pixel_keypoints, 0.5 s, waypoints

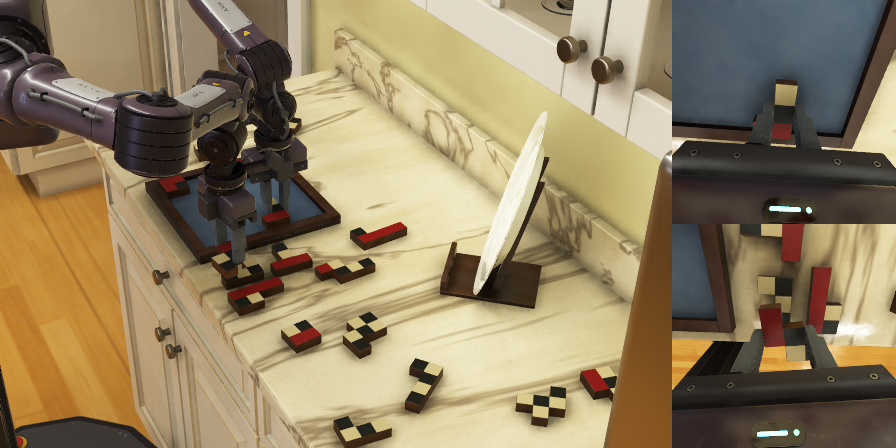R -177 39 1774, 0 83 56, 58 45 -67, 46. L -111 -35 1956, 0 83 55, 88 -26 40, 22. Base. Camera 1096, 0 -83 -55

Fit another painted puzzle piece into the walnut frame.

R390443500386522498402546502 L437390502446471500432478503 B500500500
